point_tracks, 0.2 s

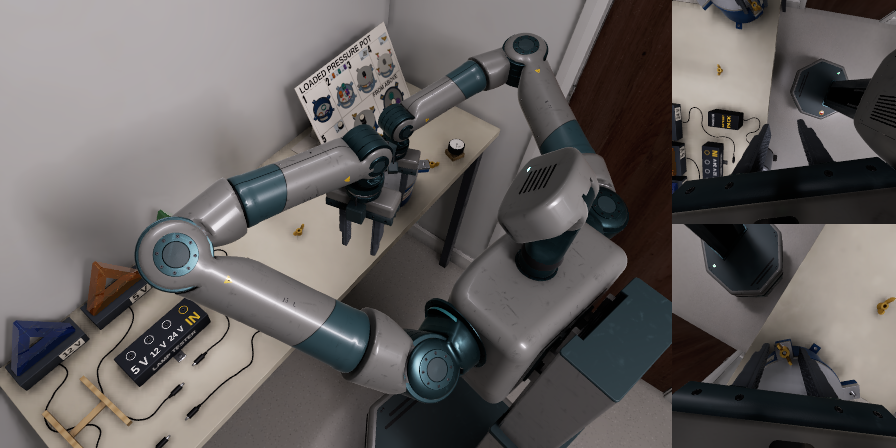R 144 -80 1412, 0 60 80, -96 -21 17, 54. L 50 38 1047, 1 60 80, 91 32 -25, 50. Base. Camera 1189, -1 -60 -80
0: (391.3, 163.1, 1.316)
1: (401.0, 196.4, 1.406)
2: (374.6, 190.9, 1.418)
10: (361.7, 204.6, 0.951)
11: (375.8, 247.5, 1.039)
12: (343.7, 236.1, 1.056)
base: (0.000, 0.000, 0.000)

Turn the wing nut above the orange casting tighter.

0: (391.1, 163.1, 1.316)
1: (393.6, 194.9, 1.409)
2: (381.5, 192.4, 1.415)
10: (361.7, 204.5, 0.951)
11: (375.8, 247.5, 1.039)
12: (343.8, 236.1, 1.056)
